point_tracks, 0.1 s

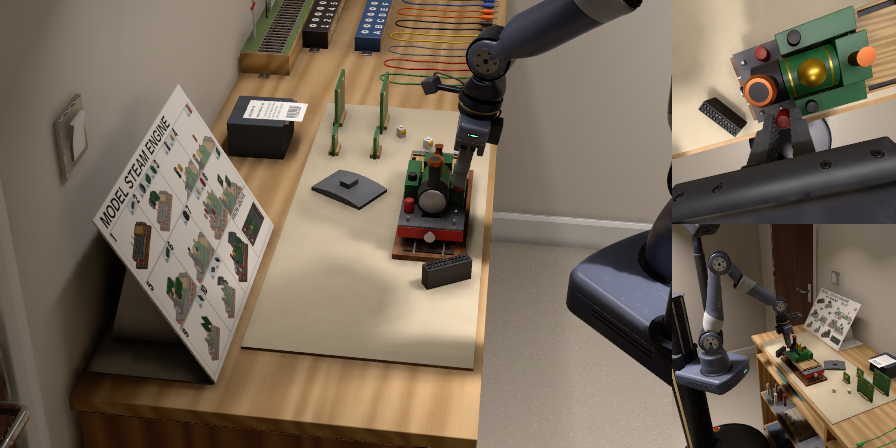R 203 -80 1835, -17 81 56, 17 -53 83, 17. Base. Camera 1904, 0 -84 -54
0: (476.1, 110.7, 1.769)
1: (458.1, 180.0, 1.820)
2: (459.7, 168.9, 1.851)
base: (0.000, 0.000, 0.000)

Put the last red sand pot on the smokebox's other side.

0: (474.6, 126.5, 1.778)
1: (457.0, 192.6, 1.836)
2: (457.9, 186.4, 1.853)
